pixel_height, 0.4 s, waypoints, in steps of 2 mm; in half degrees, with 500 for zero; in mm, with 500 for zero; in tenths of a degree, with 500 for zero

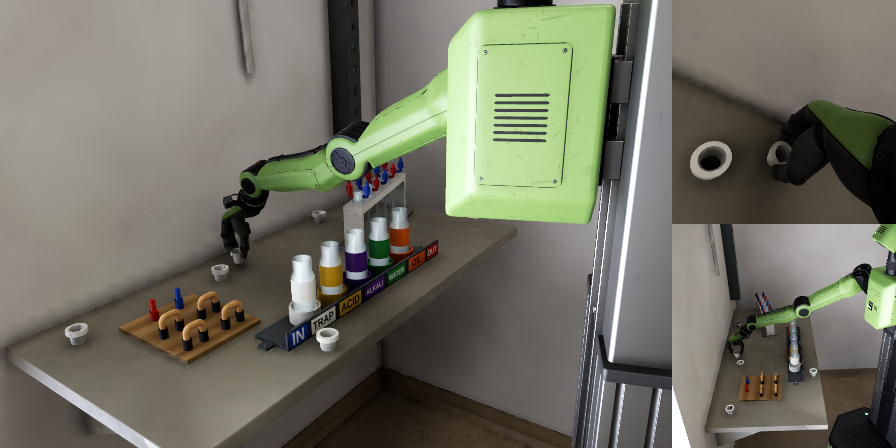R -259 526 1341, 0 100 0, -62 0 79, 32, tips 15 23 124, 24 70 125, 6 71 125, -10 41 58. Base. Camera 1344, -1 33 94, 100 4 0

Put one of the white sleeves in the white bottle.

R237236426500504500485t502521494i499489497m500488496r500501499 B500500500
